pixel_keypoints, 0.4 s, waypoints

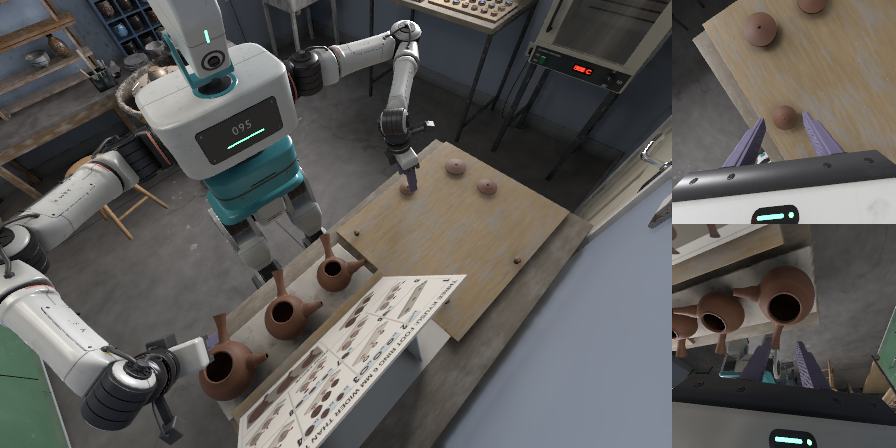R -283 251 630, -6 15 99, -94 33 -11, 45. L 232 -145 978, 33 44 84, 32 78 -54, 70. Base. Camera 836, -9 -54 -84

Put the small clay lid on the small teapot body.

R338703500 L566411538576459535565430534 B500500500
